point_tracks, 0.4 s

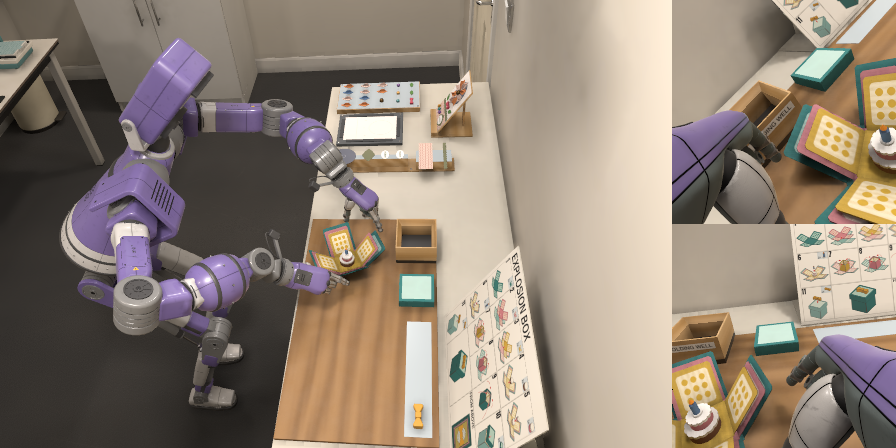R -22 136 1560, 35 15 93, 89 25 -37, 61, tips 15 -5 124, 15 99 126, 6 43 74, -10 40 66. L 76 -2 1700, 9 71 70, -89 -26 37, 61, tips 15 5 125, 15 -98 126, 6 -44 74, -10 -40 66. Base. Camera 1269, -10 -70 -71
0: (308.5, 272.8, 1.448)
1: (312.6, 271.6, 1.575)
2: (340.8, 280.7, 1.544)
3: (0.015, -0.005, 0.124)
4: (0.015, 0.099, 0.126)
5: (0.006, 0.043, 0.074)
6: (-0.010, 0.040, 0.066)
10: (359.9, 190.4, 1.616)
11: (349.3, 218.6, 1.716)
12: (375.7, 226.3, 1.685)
13: (0.015, 0.005, 0.125)
14: (0.015, -0.098, 0.126)
15: (0.006, -0.044, 0.074)
16: (-0.010, -0.040, 0.066)
base: (0.000, 0.000, 0.000)

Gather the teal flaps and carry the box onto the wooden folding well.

0: (309.2, 276.9, 1.460)
1: (313.2, 275.5, 1.587)
2: (341.1, 284.4, 1.557)
4: (0.015, 0.098, 0.125)
10: (360.1, 190.1, 1.616)
11: (349.4, 218.5, 1.715)
12: (375.8, 226.1, 1.685)
15: (0.007, -0.044, 0.074)
16: (-0.010, -0.040, 0.065)
